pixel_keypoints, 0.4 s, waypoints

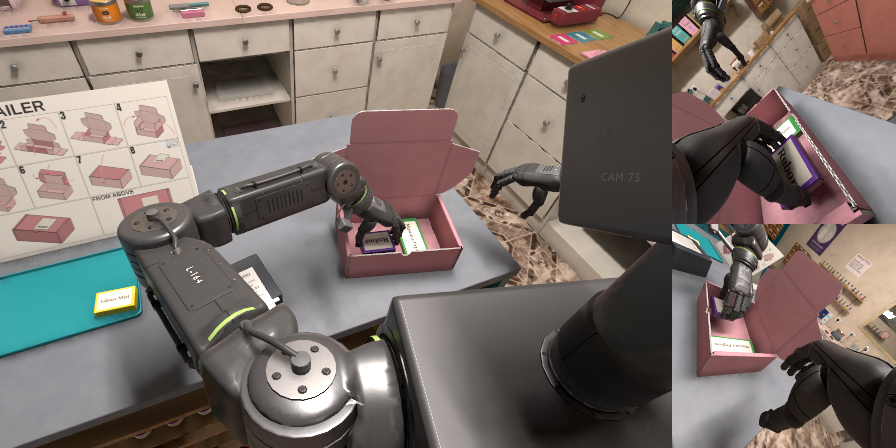R 348 -42 774, -19 56 80, -75 -62 26, 58, tips 13 4 105, 17 74 105, 4 74 105, -11 75 103, -23 76 92. L 85 35 801, -5 67 74, -99 8 -14, 66, tips 14 -1 105, 17 -80 106, 3 -79 105, -10 -78 102, -23 -77 90. Base. Camera 685, 5 -66 -75

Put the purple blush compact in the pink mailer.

R709406500687484501656451499t500500500i500500500m500500500r500500500l500501500 L545486544521544541553540538t498487500i500502500m501509499r500505501 B500500500
